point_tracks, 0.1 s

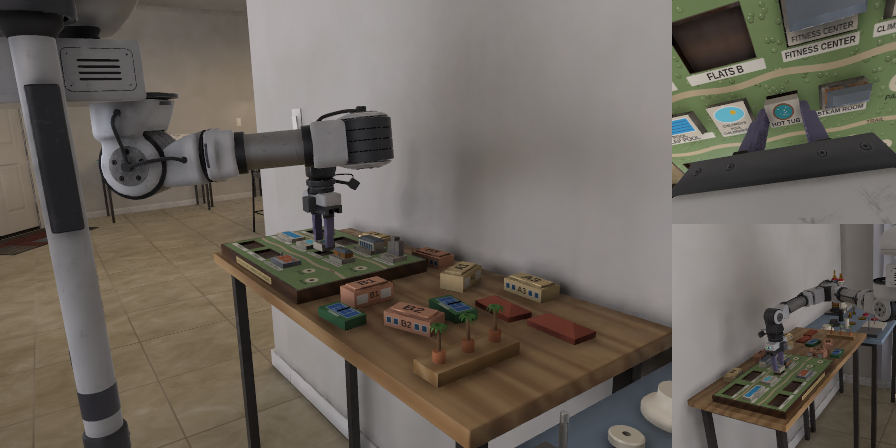R -30 40 1213, 5 98 21, 52 16 -84, 43. Base. Camera 1178, -5 -98 -21
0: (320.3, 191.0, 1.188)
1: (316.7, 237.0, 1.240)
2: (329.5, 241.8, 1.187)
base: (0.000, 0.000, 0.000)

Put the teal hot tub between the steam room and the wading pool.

0: (320.3, 191.8, 1.188)
1: (317.7, 238.1, 1.236)
2: (328.6, 242.2, 1.191)
